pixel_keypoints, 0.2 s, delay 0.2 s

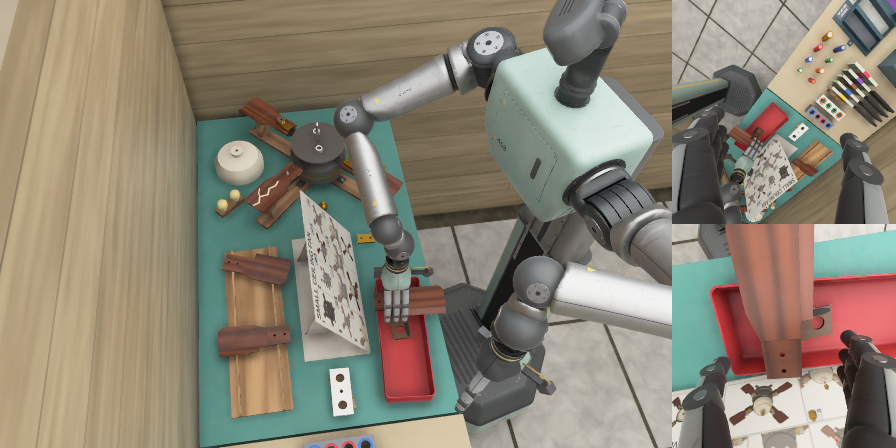R 157 196 1642, 1 62 78, 5 78 -62, 126, tips 0 -73 145, 23 71 147, 0 71 147, -23 71 147. L 279 280 1094, 1 56 83, -74 56 -37, 126, tips 0 76 145, 23 -74 147, 0 -74 147, -23 -74 147. Base. Camera 1565, 0 -56 -83

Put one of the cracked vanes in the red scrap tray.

R559569501553579496558634506t500514500i500484500m500483499r500483499 L666690500625767500676689500 B500500500
